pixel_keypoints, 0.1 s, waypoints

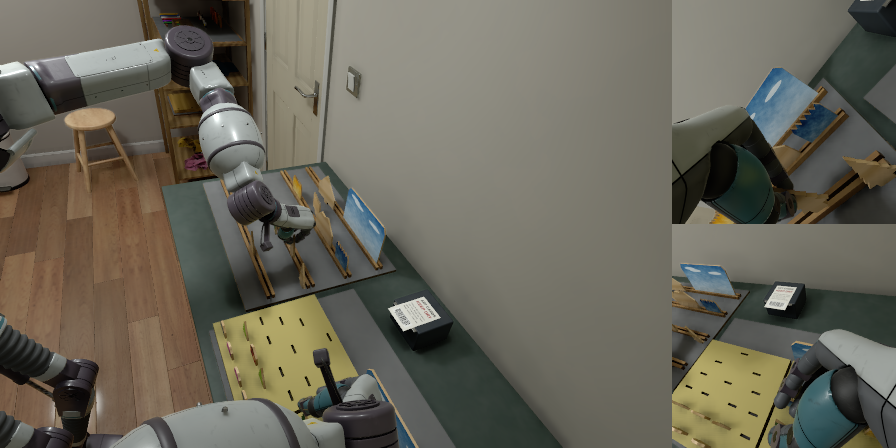R -31 295 675, -63 34 70, 74 -1 67, 19, tips 21 38 153, 30 78 154, 6 78 154. L -119 41 1144, -17 47 87, -90 29 -34, 0, tips 21 -47 153, 25 -67 155, 9 -54 83. Base. Camera 881, 9 -78 -62

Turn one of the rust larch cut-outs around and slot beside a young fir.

R529757501472767503488758499t500500501i500500500m500500501 L462490478453522479461520478t501492498i501508497m500500498 B500500500
